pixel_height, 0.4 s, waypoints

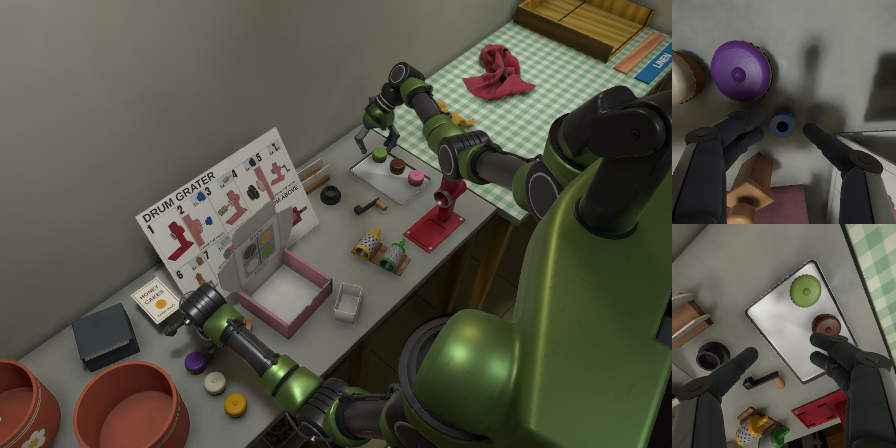R 128 1118 1223, 0 100 0, 96 0 30, 56, tips 0 -37 145, 12 36 147, -12 36 147. L -300 1203 645, 1 100 -2, -61 2 79, 42, tips 0 30 146, 12 -29 147, -12 -29 147. Base. Camera 1232, 1 77 64, 100 -1 0

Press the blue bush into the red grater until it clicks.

R375146114501500500499t500500500i500500500m500500500 L207339013500500500501t500500500i500499500m500499500
